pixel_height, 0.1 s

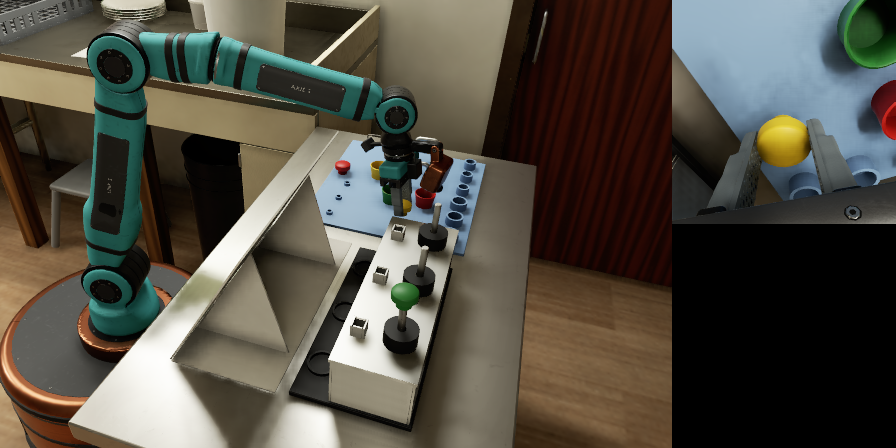R 172 689 1038, 16 98 -9, 48 0 88, 37. Base. Camera 748, 2 58 81, 100 -3 0

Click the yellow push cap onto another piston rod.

R404196111500497500490
